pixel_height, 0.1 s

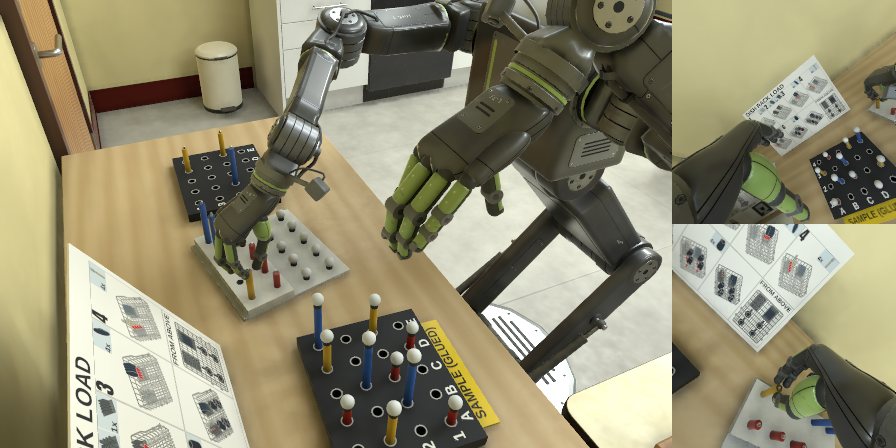R -141 585 640, 1 100 0, -84 1 -54, 11, tips 15 34 125, 24 58 125, 6 61 126, -10 40 66, -21 39 60. L 110 318 419, 0 100 0, 93 0 38, 96, tips 15 12 123, 21 -106 124, 4 -106 125, -13 -107 122, -28 -104 102. Base. Camera 678, 0 61 79, 100 0 0

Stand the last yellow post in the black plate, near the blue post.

R248269085500500500490t500505500i500495500m500494500r500500499l500500500 L444218359500500500500 B500500500
